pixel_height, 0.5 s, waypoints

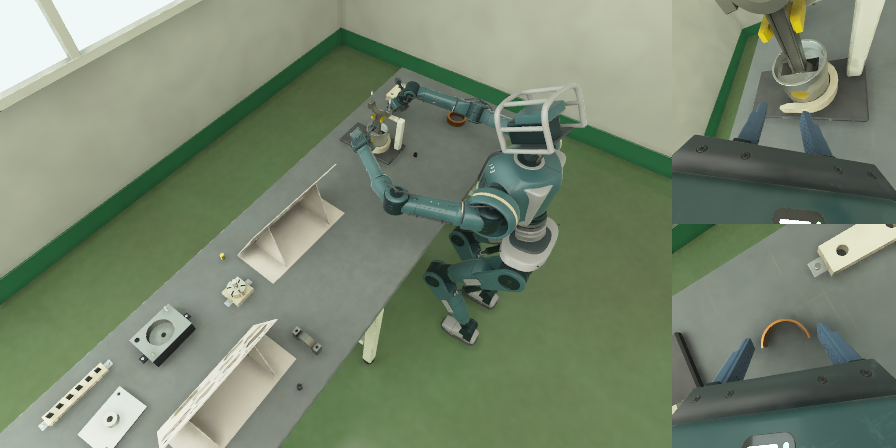R 258 1381 1692, -32 86 41, 80 1 61, 88. L 108 1285 1386, 12 60 79, 67 54 -51, 46. Base. Camera 1409, -1 81 59, 100 1 0

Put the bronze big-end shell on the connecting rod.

R391109028500500500470 L363138124 B500500500
